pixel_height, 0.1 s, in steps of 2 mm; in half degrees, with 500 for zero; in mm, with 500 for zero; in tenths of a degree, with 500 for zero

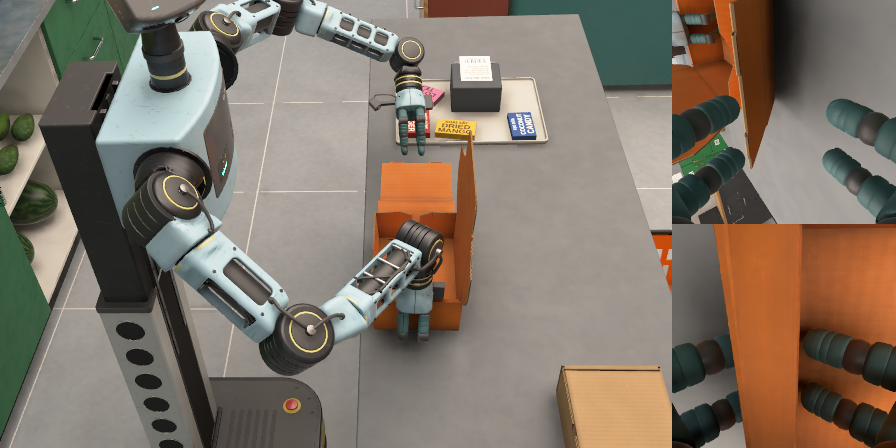R 77 1211 990, -5 100 -3, 7 3 100, 19, tips 19 -18 109, 19 17 109, -19 17 109, -19 -18 109. L 108 1110 1407, 2 56 -83, 4 83 56, 46, tips 18 30 117, 19 -32 119, -19 -33 120, -19 33 120. Base. Camera 2070, -4 68 73, 100 5 0

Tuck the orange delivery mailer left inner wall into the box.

R410331425498500502501t500500500i500500499m500500500r500500500 L413155472498500501498t500498497i500503494m500503494r500497494 B500500500
